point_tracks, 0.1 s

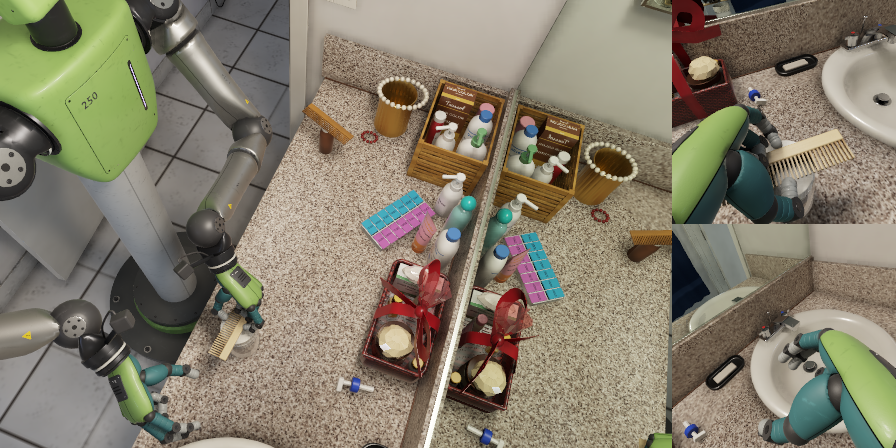R -242 292 827, 68 28 68, 9 89 -46, 68, tips 15 5 124, 24 88 125, 6 88 125, -10 40 66, -21 39 59. L -211 212 1041, -25 81 54, -91 -38 14, 22, tips 16 -21 107, 17 -71 108, 6 -45 63, -10 -43 56, -22 -42 51. Camera 1166, 8 -47 -88
0: (119.4, 395.5, 0.746)
1: (190.9, 371.9, 0.847)
2: (188.5, 427.2, 0.807)
3: (0.015, 0.005, 0.124)
4: (0.024, 0.088, 0.125)
5: (0.006, 0.088, 0.125)
6: (-0.010, 0.040, 0.066)
7: (-0.021, 0.039, 0.059)
10: (243.2, 281.8, 0.976)
11: (225.5, 320.3, 1.044)
12: (243.3, 328.4, 1.038)
13: (0.016, -0.021, 0.107)
14: (0.017, -0.071, 0.108)
15: (0.006, -0.045, 0.063)
16: (-0.010, -0.043, 0.056)
17: (-0.022, -0.042, 0.051)

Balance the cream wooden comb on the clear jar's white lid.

3: (0.015, 0.006, 0.124)
10: (244.3, 282.4, 0.979)
11: (229.9, 322.3, 1.045)
12: (241.1, 327.4, 1.042)
13: (0.016, -0.026, 0.106)
14: (0.018, -0.066, 0.106)
15: (0.006, -0.045, 0.064)
